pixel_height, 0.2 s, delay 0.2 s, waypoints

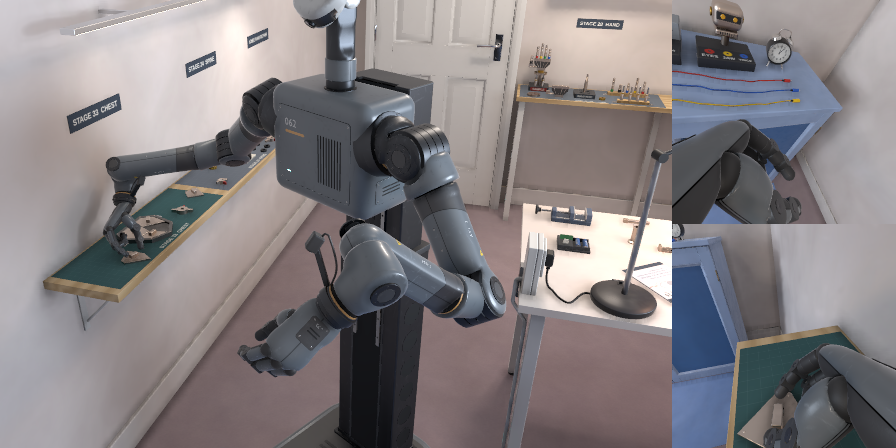R -573 859 1519, 51 79 -35, -69 13 -71, 19, tips 17 22 123, 26 71 125, 6 43 75, -13 40 67. L -117 581 739, -60 57 55, 44 -34 83, 8, tips 16 -29 123, 25 -63 125, 6 -44 75, -13 -40 67. Base. Camera 887, 0 46 89, 100 -1 0

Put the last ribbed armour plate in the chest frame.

R131251019500501501500t500499500i500501501m500500500r500500500 L255343307t500499500i500500500m500500500r500500500 B500500500
